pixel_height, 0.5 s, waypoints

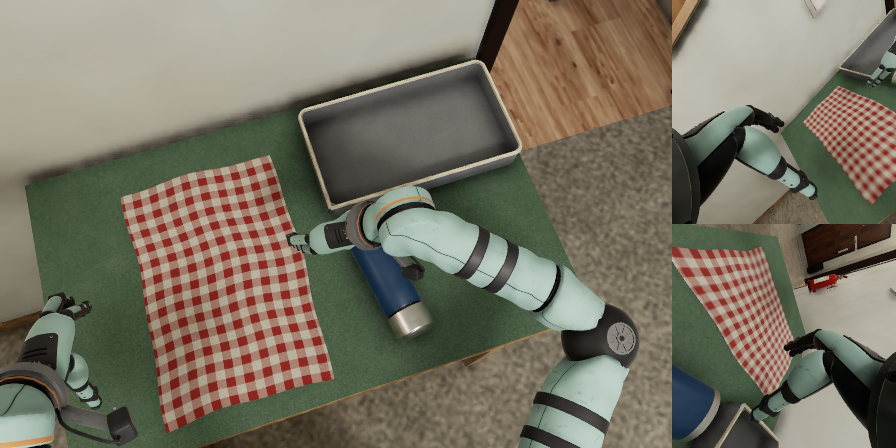R -20 891 299, -7 90 44, -97 5 -25, 81, tips 13 -10 103, 18 89 104, 3 90 105. L -263 646 87, 0 100 0, 28 0 -96, 81, tips 13 10 103, 18 -89 104, 3 -90 105. Camera 1041, -1 94 33, 100 1 0

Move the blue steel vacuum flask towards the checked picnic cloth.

R380272132457484465500t500500500i500500500m500500500 L086352395500500500500
